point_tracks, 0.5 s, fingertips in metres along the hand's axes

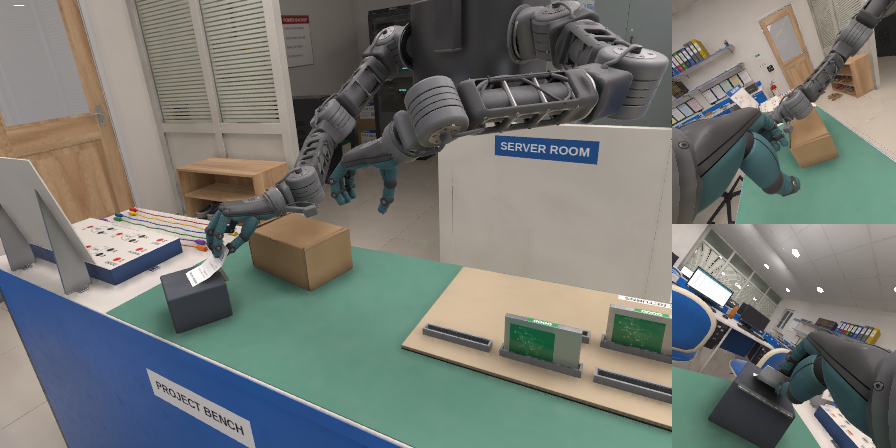R -232 55 893, -48 88 3, -76 -39 -52, 0, tips 15 41 123, 23 52 125, 6 53 124, -10 42 56. L 53 -43 780, -3 79 61, 82 36 -43, 51, tips 15 -14 125, 21 -79 126, 4 -80 126, -13 -80 121. Base. Camera 465, -10 -93 -36
0: (247.5, 198.0, 0.889)
1: (223.8, 252.3, 0.898)
2: (214.9, 248.7, 0.888)
3 thumb: (0.015, 0.041, 0.123)
4 index: (0.023, 0.052, 0.125)
5 middle: (0.006, 0.053, 0.124)
6 ring: (-0.010, 0.042, 0.056)
10: (370.5, 136.1, 0.707)
11: (382.6, 205.5, 0.764)
12: (348.2, 191.7, 0.795)
13 thumb: (0.015, -0.014, 0.125)
14 index: (0.021, -0.079, 0.126)
15 middle: (0.004, -0.080, 0.126)
16 ring: (-0.013, -0.080, 0.121)
base: (0.000, 0.000, 0.000)

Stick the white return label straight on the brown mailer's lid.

0: (248.4, 163.5, 0.873)
1: (222.2, 218.6, 0.877)
2: (213.4, 214.2, 0.866)
3 thumb: (0.016, 0.048, 0.121)
4 index: (0.022, 0.048, 0.123)
5 middle: (0.005, 0.049, 0.122)
10: (370.5, 136.0, 0.707)
11: (382.7, 205.5, 0.764)
12: (348.0, 191.7, 0.795)
